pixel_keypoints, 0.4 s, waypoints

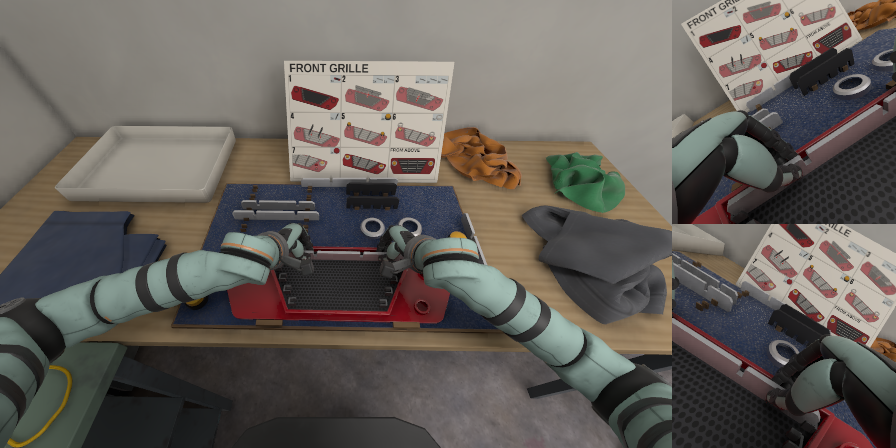R 98 63 588, -33 50 80, 2 -84 54, 1, tips 12 31 104, 17 45 105, 3 45 106. L -62 60 591, 32 52 79, -2 84 -54, 1, tips 13 -31 104, 19 -44 106, 4 -46 105. Base. Head 0 41. Camera 541, 0 -63 -78

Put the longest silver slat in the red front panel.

R575501500545551497544534503t500499500i500503501m500502500 L444497501470549498471532504t500503500i500499500m500498500 B500500500
